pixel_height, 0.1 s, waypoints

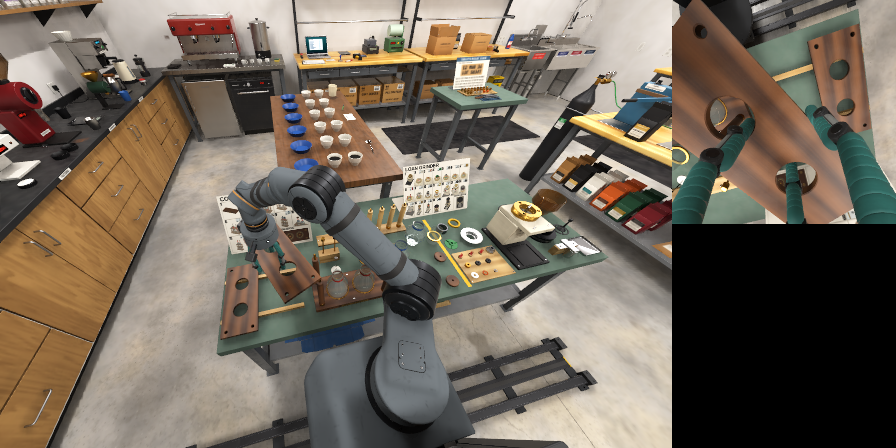R -227 672 443, -1 100 1, -78 0 -62, 77. Base. Camera 952, 0 73 68, 100 0 0

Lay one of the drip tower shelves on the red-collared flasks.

R283256312500474499488
